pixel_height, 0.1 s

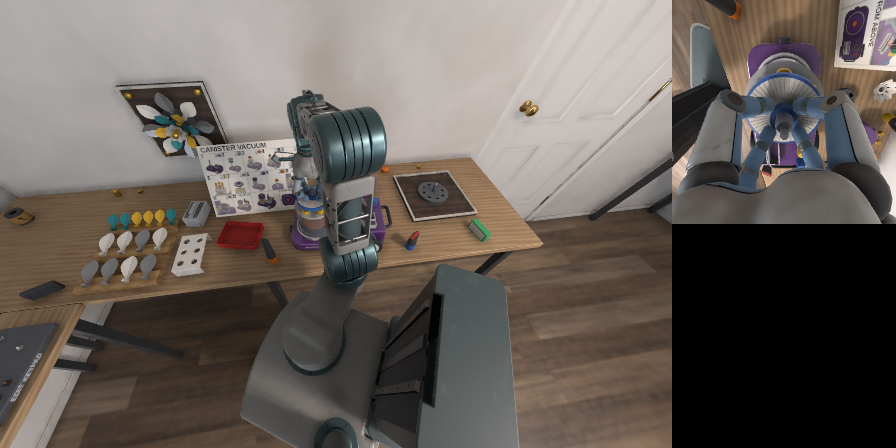R -81 535 556, 0 100 0, 69 0 72, 39, tips 0 -30 157, 29 0 158, 0 29 157, -29 0 157. Base. Head -69 52. Camera 778, 0 79 62, 100 0 0

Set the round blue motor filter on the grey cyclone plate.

R311186266500500500514t500493500i507500500m500508500r493500500 B500500500
